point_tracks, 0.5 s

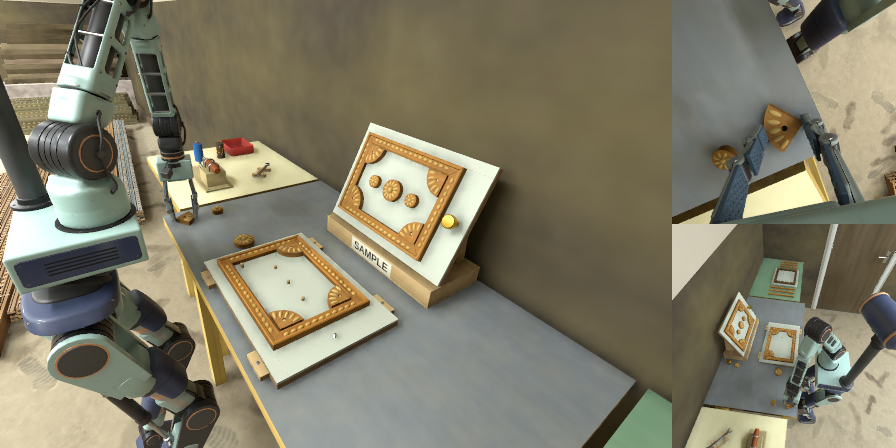R -488 -37 1135, -4 87 49, -92 16 -35, 53. Base. Camera 558, 4 -87 -49
0: (176.1, 176.5, 1.076)
1: (194.9, 209.9, 1.148)
2: (170.5, 213.2, 1.122)
base: (0.000, 0.000, 0.000)

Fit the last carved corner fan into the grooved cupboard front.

0: (176.8, 163.8, 1.048)
1: (194.5, 199.1, 1.117)
2: (172.9, 201.6, 1.096)
